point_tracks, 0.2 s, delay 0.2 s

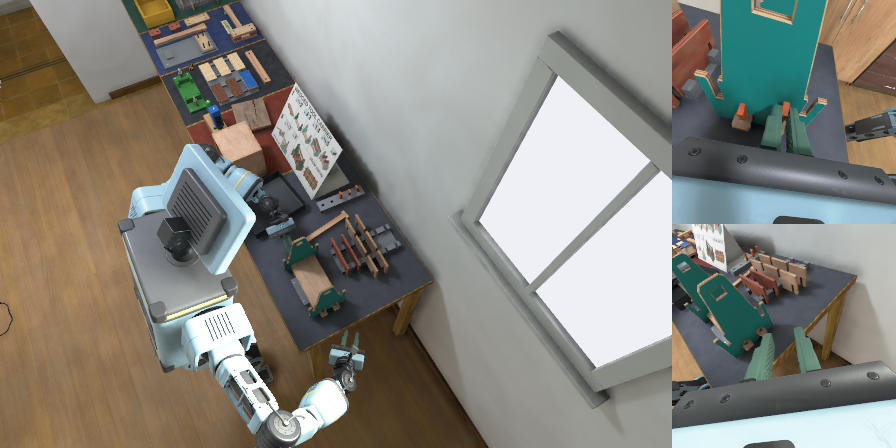R 53 388 1613, 18 -53 83, 98 17 -10, 27. L -182 106 1883, 41 91 9, -88 42 -24, 8. Base. Camera 1791, 0 -48 -87
0: (344.8, 361.7, 1.514)
1: (343.7, 333.5, 1.616)
2: (357.0, 336.1, 1.611)
10: (277.7, 222.3, 1.872)
11: (287.0, 250.7, 1.880)
12: (293.1, 247.8, 1.887)
base: (0.000, 0.000, 0.000)

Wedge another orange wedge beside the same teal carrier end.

0: (344.8, 361.7, 1.514)
1: (343.8, 333.4, 1.616)
2: (357.0, 336.1, 1.611)
10: (278.2, 224.1, 1.879)
11: (288.3, 252.0, 1.888)
12: (292.8, 249.9, 1.893)
